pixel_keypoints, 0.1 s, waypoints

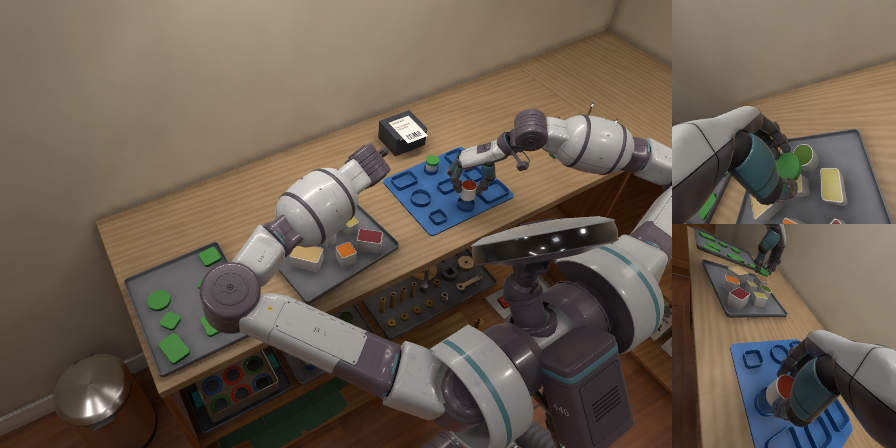R 387 -108 1613, 1 65 76, -95 -22 20, 35, tips 21 31 153, 33 85 155, 9 87 155. L -18 -44 1510, 1 65 76, 89 34 -30, 43, tips 22 -24 153, 34 -89 155, 9 -87 155. Base. Camera 1248, -1 -65 -76

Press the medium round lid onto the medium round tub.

R638402505638449506624445504t503533490i498483496m500484495 L492431506501482507485474504t500492499i499503500m500504499 B500500500
